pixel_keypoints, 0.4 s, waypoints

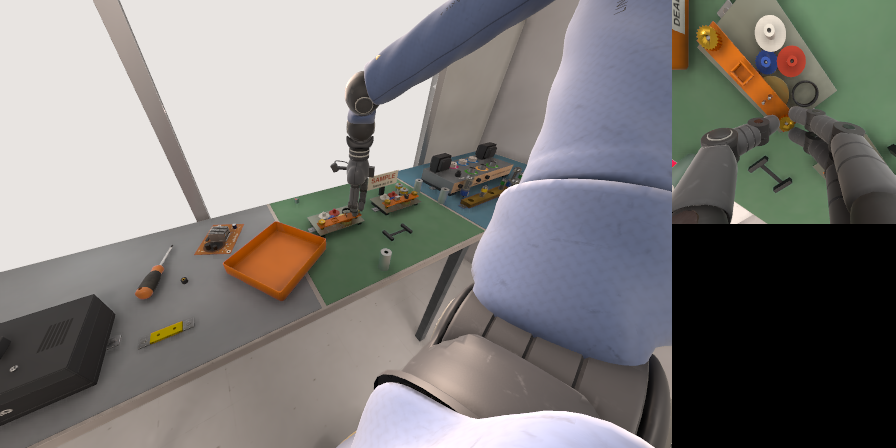R 69 -56 771, 1 79 61, 27 -59 76, 11, tips 0 -17 177, 15 15 178, -15 17 178. Base. Head -40 37. Camera 486, 0 -80 -60

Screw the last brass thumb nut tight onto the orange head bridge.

R521426502518477508520473495t500509496i500494497m500494498 B500500500 E500500
